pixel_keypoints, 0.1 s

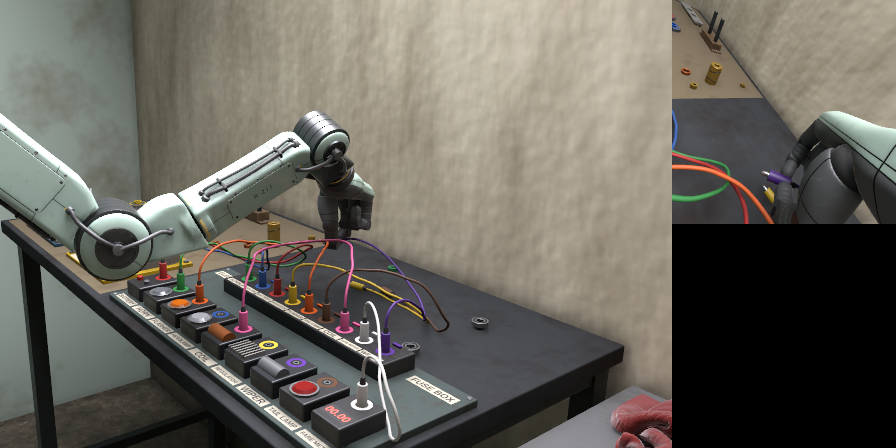R 8 40 1287, 1 93 36, 38 -34 86, 0, tips 22 41 127, 25 67 130, 8 54 75, -13 52 67. Base. Camera 476, 2 -96 -27

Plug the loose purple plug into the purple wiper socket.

R494404471503504473506497474t502512495i502489494m500499501r500500500 B500500500
